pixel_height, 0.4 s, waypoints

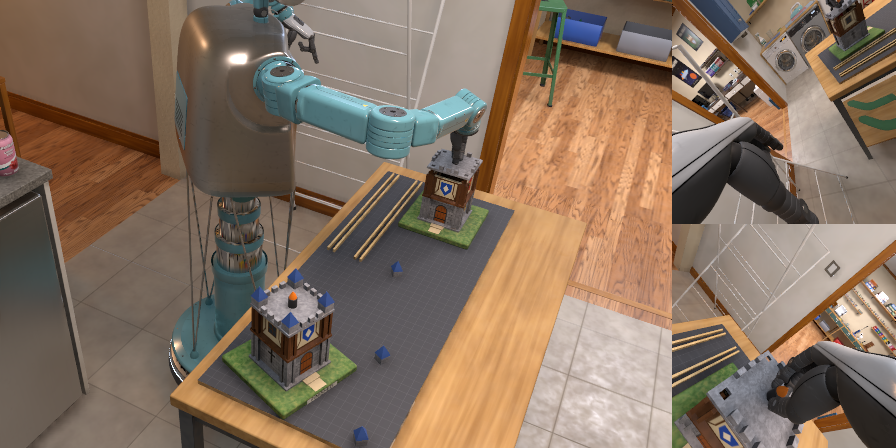R 381 843 1546, 6 100 2, 28 -4 96, 8, tips 16 36 124, 25 60 125, 7 57 125. L -53 825 2112, 0 100 0, -100 0 7, 64, tips 15 8 124, 15 -100 126, 6 -43 74. Base. Camera 1059, 4 57 82, 100 -7 0

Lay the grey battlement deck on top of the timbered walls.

R456159207500500500492t501519493i497488496m499491495 L300057234500500500499t500499500i500498500m500500500
